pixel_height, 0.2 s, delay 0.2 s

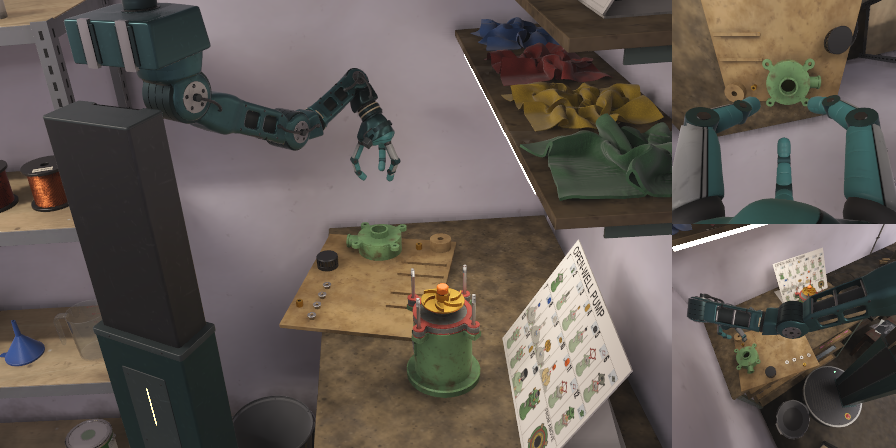R 49 777 1724, 0 100 0, -70 0 72, 64, tips 0 -40 152, 35 20 152, -35 20 152. Base. Camera 1041, -4 47 88, 100 8 0

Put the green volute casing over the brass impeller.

R375172253501500500501i501500500m499500500 B500500500
